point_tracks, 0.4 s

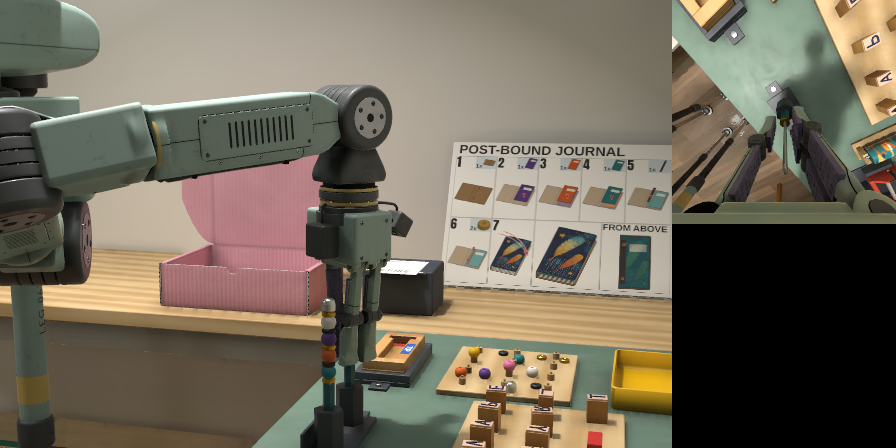R 13 130 1015, 0 99 14, 63 11 -77, 20. Camera 369, 0 -99 -14
0: (347.6, 233.6, 0.998)
1: (335.5, 338.5, 1.031)
2: (358.8, 346.3, 1.000)

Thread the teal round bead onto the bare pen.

0: (349.1, 171.2, 0.990)
1: (337.0, 278.9, 1.023)
2: (360.5, 284.8, 0.992)
